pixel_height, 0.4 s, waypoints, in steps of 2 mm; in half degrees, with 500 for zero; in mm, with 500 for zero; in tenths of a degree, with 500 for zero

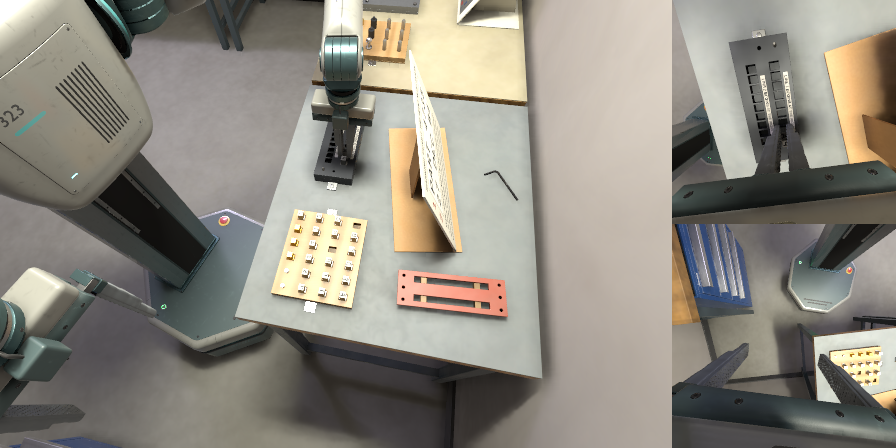R -320 465 48, 0 100 0, 44 0 90, 128. L -14 689 551, -1 100 0, 98 0 -20, 11. Base. Camera 1540, -5 89 45, 100 5 0

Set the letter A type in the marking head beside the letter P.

R108357537500500500500 L344151422500500500496 B500500500
